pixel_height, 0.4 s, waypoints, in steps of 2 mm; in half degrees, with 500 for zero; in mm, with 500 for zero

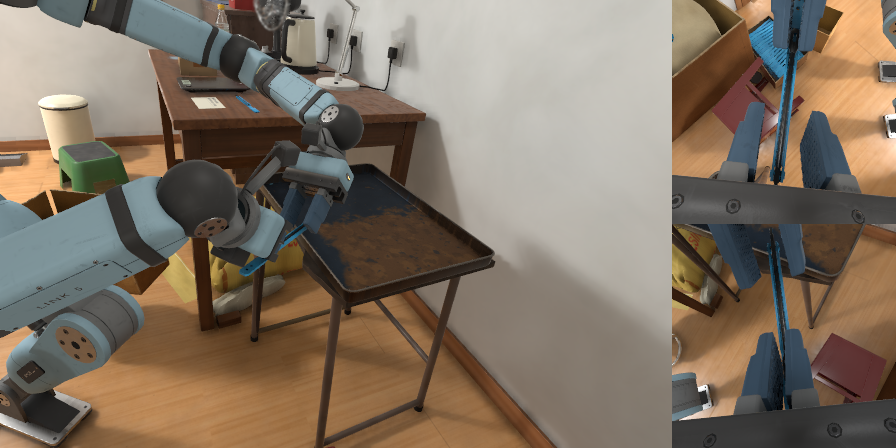R -63 308 478, 33 67 67, 88 5 -47, 7. L -26 313 552, -30 66 -69, -88 9 47, 32. Camera 1083, 5 50 87, 100 -9 0

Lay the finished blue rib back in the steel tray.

R269238388497500494493 L300217386504500507500
